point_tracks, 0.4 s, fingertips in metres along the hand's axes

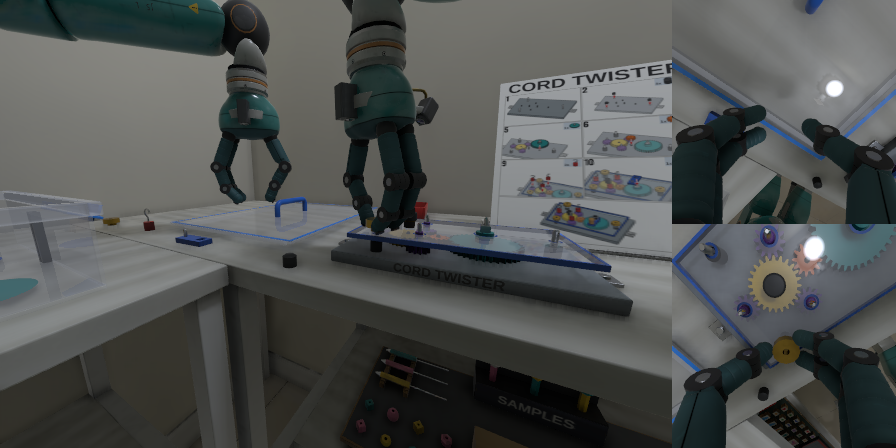R 47 -10 277, 4 98 21, 48 16 -86, 18, tips 0 -18 145, 12 16 147, -12 18 147. L -135 -51 397, 0 98 20, 99 -2 10, 33, tips 0 26 145, 12 -25 147, -12 -24 146. Base. Head 28 12. Camera 103, 0 -98 -21
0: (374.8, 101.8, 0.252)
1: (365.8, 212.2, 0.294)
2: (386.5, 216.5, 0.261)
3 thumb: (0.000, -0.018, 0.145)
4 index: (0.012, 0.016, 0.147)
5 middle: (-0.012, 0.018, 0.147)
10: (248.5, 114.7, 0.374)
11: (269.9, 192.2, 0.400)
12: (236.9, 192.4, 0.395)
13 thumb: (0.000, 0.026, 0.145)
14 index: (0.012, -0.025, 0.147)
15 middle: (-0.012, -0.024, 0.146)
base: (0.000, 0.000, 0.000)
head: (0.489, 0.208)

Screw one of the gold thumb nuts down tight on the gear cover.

0: (376.9, 102.6, 0.256)
1: (378.3, 213.0, 0.286)
2: (373.5, 215.5, 0.268)
3 thumb: (0.000, -0.007, 0.141)
4 index: (0.012, 0.008, 0.143)
5 middle: (-0.012, 0.008, 0.144)
10: (248.3, 114.6, 0.373)
11: (269.7, 192.1, 0.400)
12: (236.7, 192.3, 0.394)
15 middle: (-0.012, -0.025, 0.146)
